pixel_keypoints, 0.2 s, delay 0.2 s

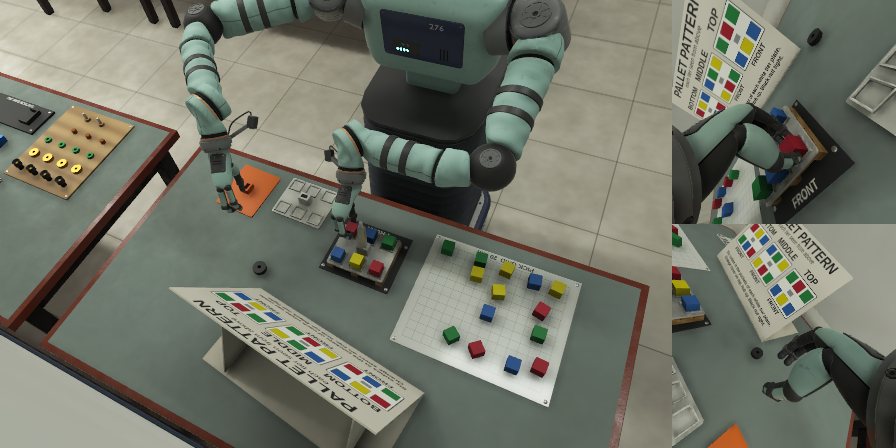R -211 -59 1106, 25 55 80, -11 83 -54, 38, tips 13 14 104, 18 65 105, 3 64 105. L 32 7 1155, 29 62 73, 44 -77 47, 20, tips 13 -23 104, 17 -56 105, 3 -56 106. Base. Camera 1008, -11 -55 -83

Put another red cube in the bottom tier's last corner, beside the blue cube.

R395400535426436527417470525t500500500i500500500m500500500 L498450498518490500508514497t500503500i500497500m500497500 B500500500
